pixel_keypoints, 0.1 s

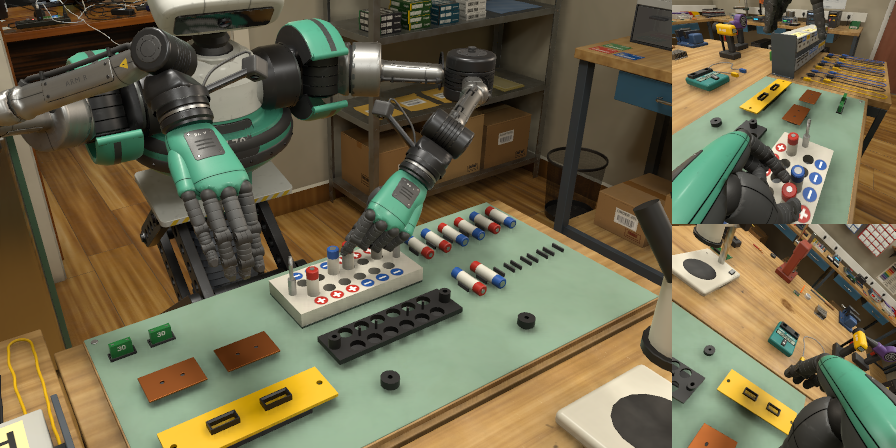R -121 19 762, 3 87 49, 52 40 -75, 96, tips 15 -12 123, 21 106 124, 4 106 125, -13 107 122, -28 104 102. L 21 29 1005, -57 64 52, 24 -48 85, 10, tips 15 -30 124, 15 -64 125, 7 -45 63, -10 -42 57, -22 -41 51. Base. Camera 1475, -3 -87 -49

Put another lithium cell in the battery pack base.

R384380500t500500500 L564418497523496499518511495t500501500i500500500m500501506r500501505l501501504 B500500500
